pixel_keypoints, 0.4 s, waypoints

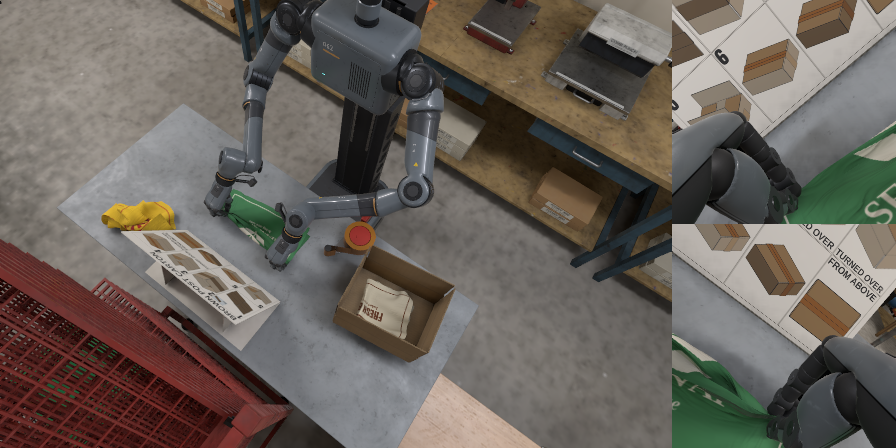R -395 -42 1395, -5 41 91, -62 70 -35, 0, tips 16 34 124, 24 49 125, 6 51 124, -13 48 121. L -195 121 1336, -5 41 91, 62 -70 35, 0, tips 15 -38 123, 23 -44 123, 6 -49 125, -13 -48 121. Base. Camera 1299, 7 -42 -91

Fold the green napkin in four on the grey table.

R380458499389479499385485499t503516494i500496497m500503499r499507501 L439534499t503489495i500499499m500499498r500493501 B500500500
